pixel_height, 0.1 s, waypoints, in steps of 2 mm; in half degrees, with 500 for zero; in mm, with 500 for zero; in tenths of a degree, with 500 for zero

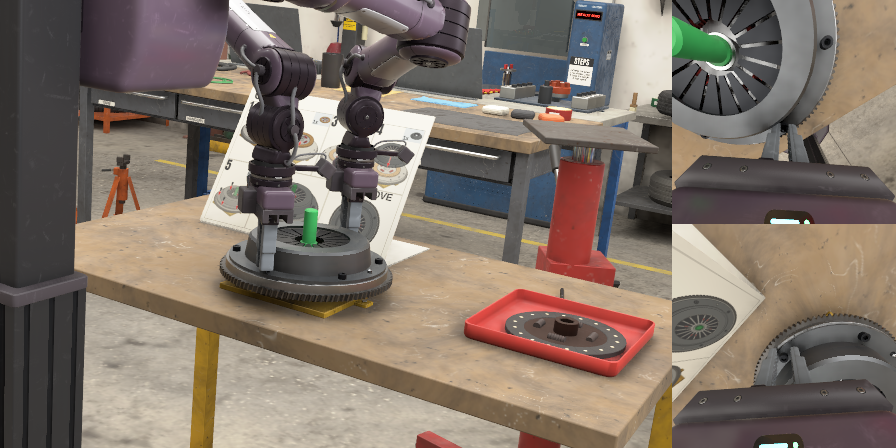R 59 423 1617, 0 100 0, 31 0 -95, 19. L -71 424 1417, 0 100 0, 31 0 -95, 10. Base. Camera 1296, 2 24 97, 100 -9 0

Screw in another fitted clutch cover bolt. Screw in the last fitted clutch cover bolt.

R348232437500487500502 L264260436500488500510 B501500500
